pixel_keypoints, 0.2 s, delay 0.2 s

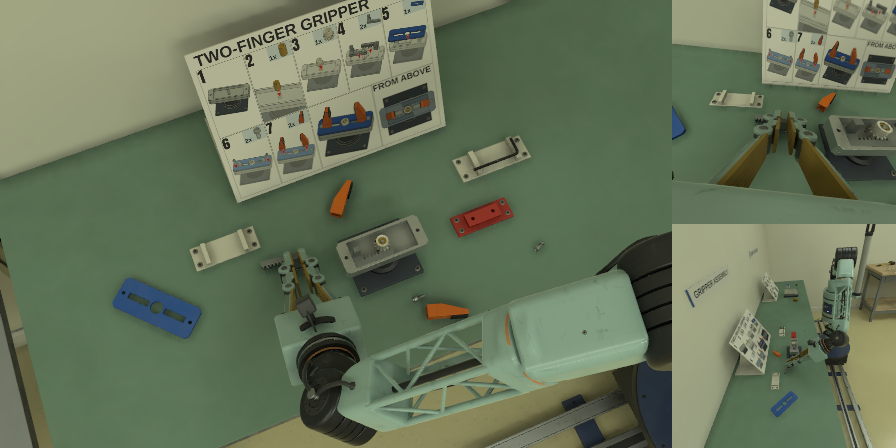R -66 70 1267, -22 -52 83, 96 -26 9, 11. Base. Camera 1244, -1 -37 -93

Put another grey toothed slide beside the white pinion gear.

R476618491457558492467552491
